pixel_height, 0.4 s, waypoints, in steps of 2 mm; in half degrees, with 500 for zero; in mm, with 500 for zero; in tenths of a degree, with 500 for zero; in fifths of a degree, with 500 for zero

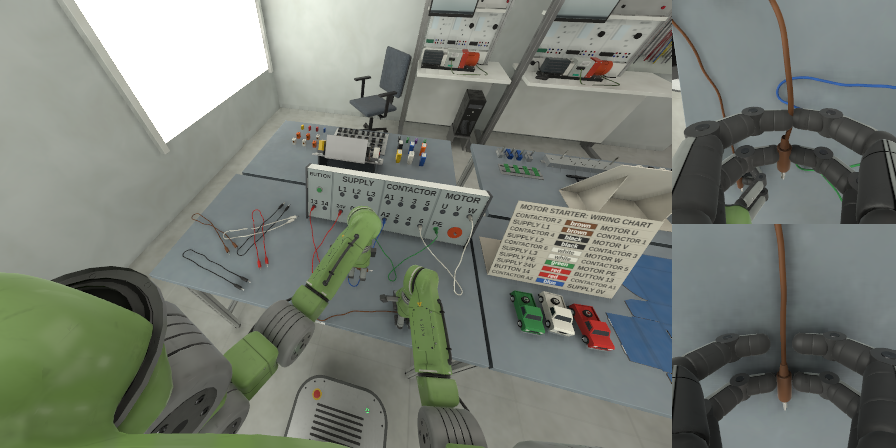R 227 811 264, 0 100 0, 6 0 100, 16, tips 18 -18 129, 18 14 128, -18 14 128, -18 -14 128. L 71 694 372, 0 100 0, 12 0 99, 0, tips 19 11 130, 18 -1 127, -18 -10 132, -18 12 133. Base. Head 14 50. Camera 1657, 0 77 64, 100 0 0

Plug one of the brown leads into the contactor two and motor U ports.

R399312423500500500510t500497503i500507503m500506503r500493503 L356269481499501501500t500492495i500510495m500520489r500478487 B501500500
